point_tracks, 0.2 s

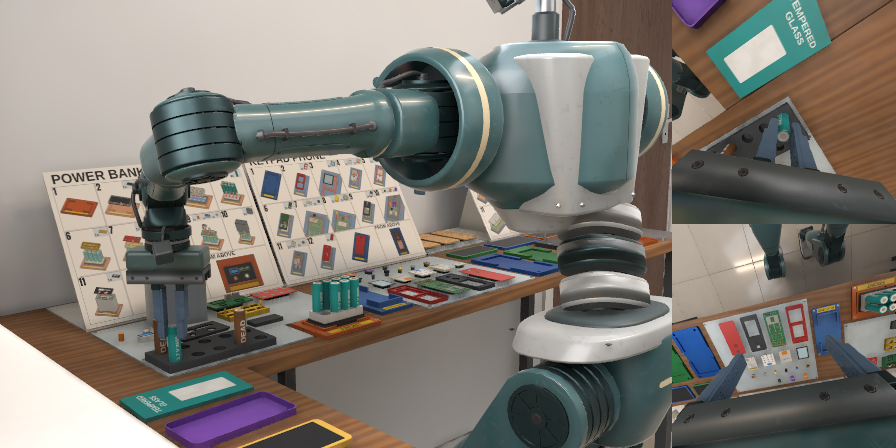R 200 -74 1456, 2 98 17, -76 13 -64, 110. L -238 153 1118, 2 98 18, -100 0 8, 17. Base. Camera 402, -2 -98 -17
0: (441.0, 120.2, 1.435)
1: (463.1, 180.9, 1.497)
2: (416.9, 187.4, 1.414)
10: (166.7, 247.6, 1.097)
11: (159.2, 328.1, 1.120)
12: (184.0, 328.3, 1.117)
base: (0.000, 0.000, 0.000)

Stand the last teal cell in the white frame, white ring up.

0: (440.9, 120.2, 1.435)
1: (463.0, 180.9, 1.497)
2: (416.8, 187.4, 1.414)
10: (167.1, 240.7, 1.095)
11: (165.2, 321.5, 1.118)
12: (178.6, 321.6, 1.116)
